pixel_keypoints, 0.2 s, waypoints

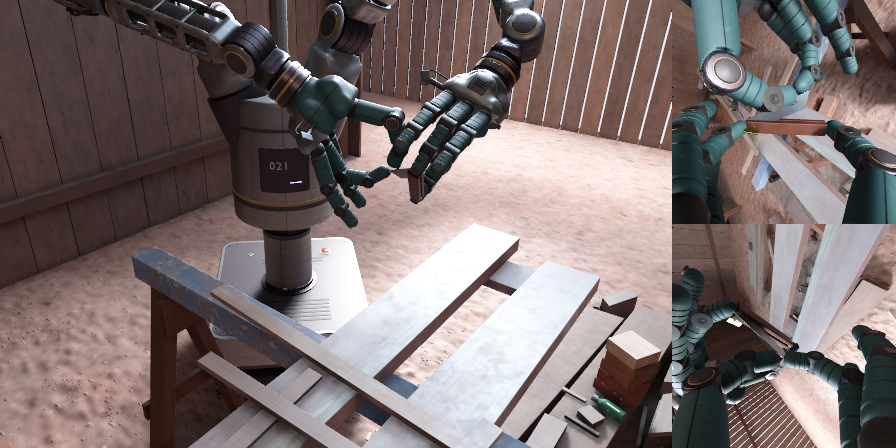R 107 -101 1075, 76 62 19, -59 55 60, 8, tips 0 -24 209, 37 125 232, 0 12 210, -37 125 232. L 160 -89 1040, -59 80 -13, 12 25 96, 133, tips 0 86 232, 37 -124 232, 0 -75 235, -37 -125 232. Camera 1393, 0 -89 -45

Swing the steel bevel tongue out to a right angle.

R505359490555414500548423495t500518488i500500500m500479486r500500500 L621353502584444494586405508t500469499m500547493r500500500
